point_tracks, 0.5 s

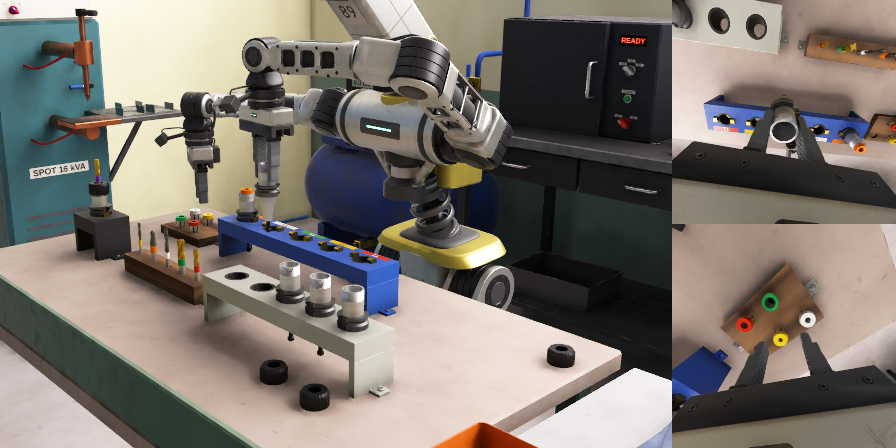R -311 -67 1914, 1 96 28, -28 -26 92, 46. L -125 -93 1489, 0 96 28, -59 -22 77, 31. Base. Camera 561, 0 -96 -28
0: (198.2, 143.2, 1.880)
1: (202.8, 197.6, 1.883)
2: (199.2, 191.0, 1.944)
10: (264.5, 105.2, 1.456)
11: (258.6, 169.2, 1.509)
12: (273.6, 174.2, 1.469)
base: (0.000, 0.000, 0.000)

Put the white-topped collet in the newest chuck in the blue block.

0: (191.2, 149.8, 1.920)
1: (194.2, 203.1, 1.922)
2: (192.9, 196.3, 1.984)
10: (267.0, 98.4, 1.531)
11: (267.3, 160.7, 1.574)
12: (269.2, 162.8, 1.555)
